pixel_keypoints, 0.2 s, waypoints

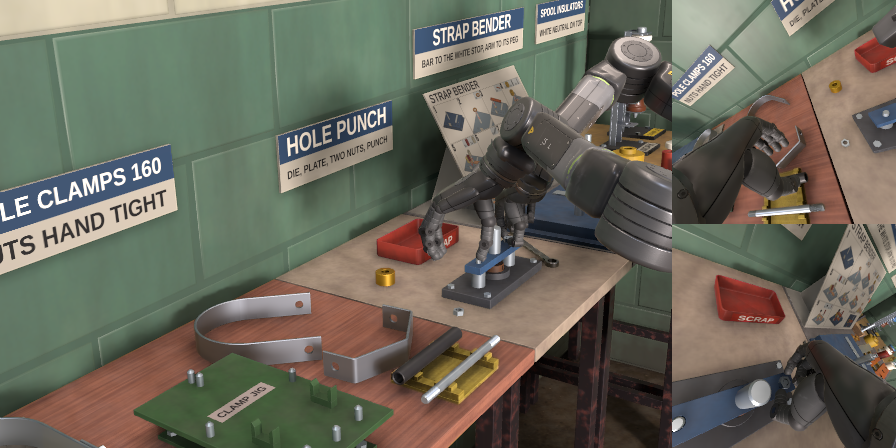R 322 37 1534, 4 94 33, -15 -32 94, 13, tips 18 27 107, 18 67 108, 6 43 74, -10 40 66, -21 39 59. L 189 39 1249, 4 94 33, 92 9 -37, 46, tips 15 -16 125, 21 -77 126, 4 -78 125, -13 -78 122, -27 -80 109. Base. Camera 606, -4 -94 -33

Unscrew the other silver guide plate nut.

R673436499671532502672524497t500505500i500495500m500500500r500500500l500500500 L624423501645540500600534501t500501500i500500500m500500500r500500500l500499500
